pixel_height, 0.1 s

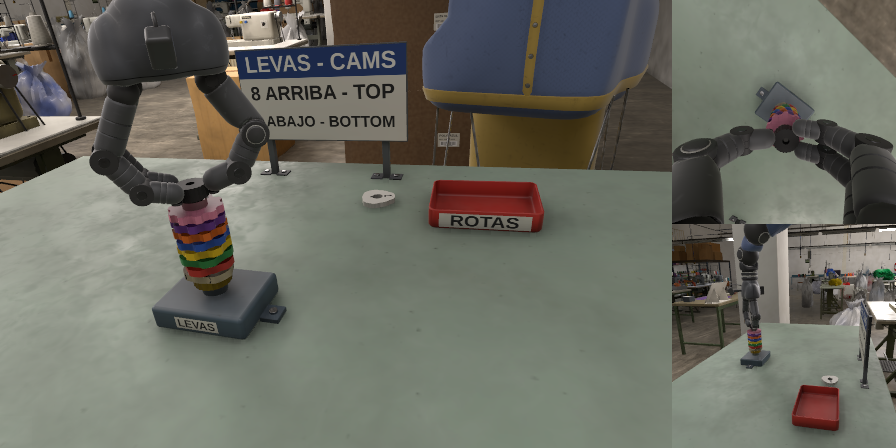R -154 170 420, -1 100 0, -96 -1 -29, 21, tips 0 -22 158, 15 19 160, -15 24 161. Camera 315, -4 46 89, 100 8 0

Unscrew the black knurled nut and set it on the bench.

R196192144500507499498
